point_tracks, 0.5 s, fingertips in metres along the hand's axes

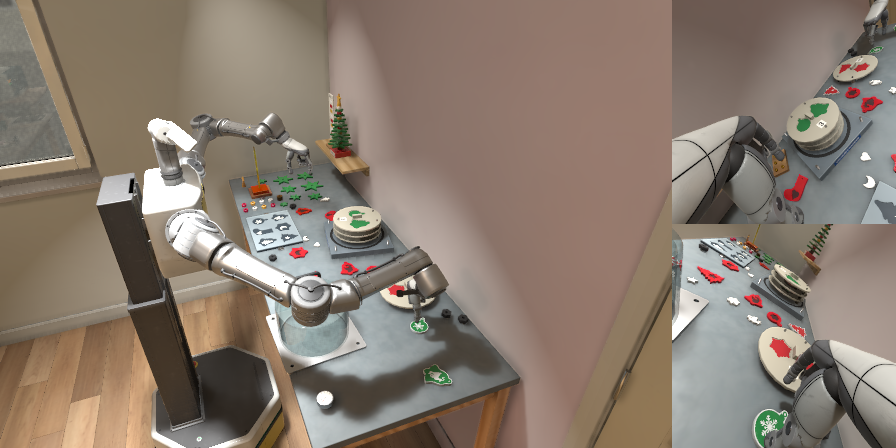R 251 277 1382, 2 85 53, -2 -53 85, 44, tips 12 9 134, 16 92 136, 7 47 80, -11 43 71. L -154 -227 1839, 3 85 52, -99 -2 10, 43, tips 12 -10 134, 16 -91 135, 7 -47 80, -11 -44 71. Base. Camera 1845, -3 -85 -52
0: (415.2, 279.6, 1.318)
1: (414.0, 315.3, 1.354)
2: (410.5, 301.5, 1.409)
3 thumb: (0.012, 0.009, 0.134)
4 index: (0.016, 0.092, 0.136)
5 middle: (0.007, 0.047, 0.080)
6 ring: (-0.011, 0.043, 0.071)
10: (297.1, 144.2, 1.777)
11: (292.1, 170.4, 1.842)
12: (306.5, 170.6, 1.836)
13 thumb: (0.012, -0.010, 0.134)
14 index: (0.016, -0.091, 0.135)
15 middle: (0.007, -0.047, 0.080)
16 ring: (-0.011, -0.044, 0.071)
base: (0.000, 0.000, 0.000)

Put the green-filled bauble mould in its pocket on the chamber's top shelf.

0: (422.6, 286.4, 1.325)
1: (422.8, 321.9, 1.361)
2: (416.9, 308.2, 1.415)
5 middle: (0.006, 0.047, 0.080)
6 ring: (-0.011, 0.044, 0.071)
10: (296.9, 144.1, 1.777)
11: (291.9, 170.4, 1.843)
12: (306.3, 170.5, 1.836)
13 thumb: (0.011, -0.009, 0.134)
